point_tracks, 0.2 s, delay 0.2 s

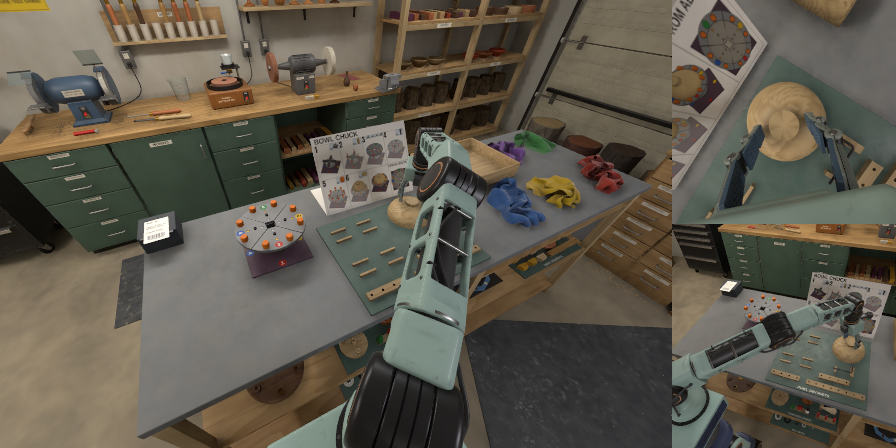R 290 -97 1019, 7 54 84, 96 20 -21, 72. Base. Camera 716, 0 -73 -68
0: (417.5, 175.8, 0.918)
1: (399.4, 195.3, 1.028)
2: (424.2, 199.7, 1.009)
base: (0.000, 0.000, 0.000)

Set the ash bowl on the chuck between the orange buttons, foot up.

0: (417.6, 175.8, 0.918)
1: (404.2, 196.1, 1.025)
2: (419.3, 198.8, 1.013)
